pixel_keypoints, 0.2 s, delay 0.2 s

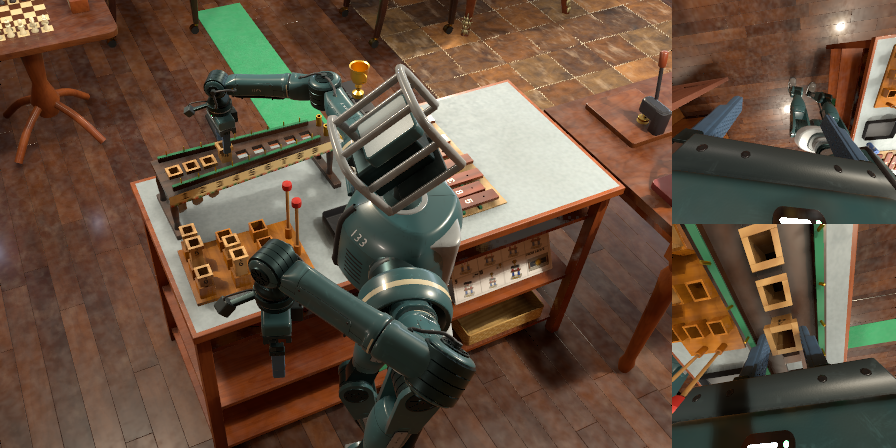R -324 -230 2123, -2 70 72, -45 -65 62, 41. L -102 208 1288, -2 70 71, -9 -71 70, 110. Base. Camera 1577, 2 -70 -71

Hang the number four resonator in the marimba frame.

R385347513392404514385388511 L439611500 B500500500
